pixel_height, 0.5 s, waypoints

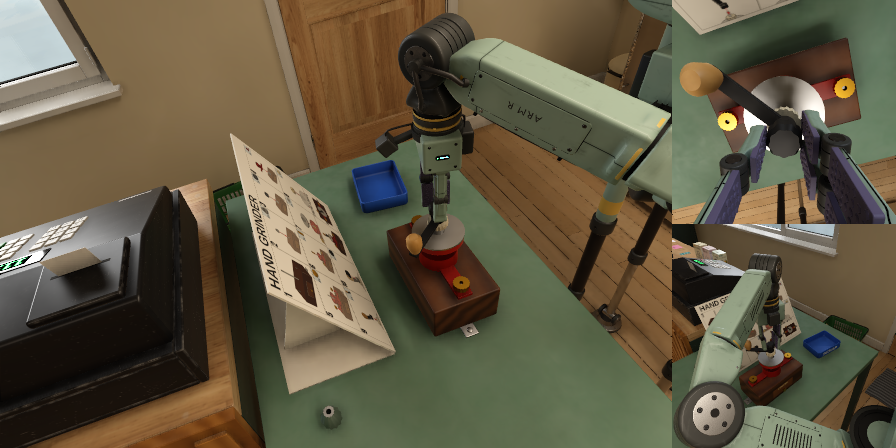R 83 466 502, 0 100 0, 0 0 100, 28. Base. Camera 672, -12 69 72, 98 17 0

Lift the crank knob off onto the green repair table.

R437201209500433500472 B500500500
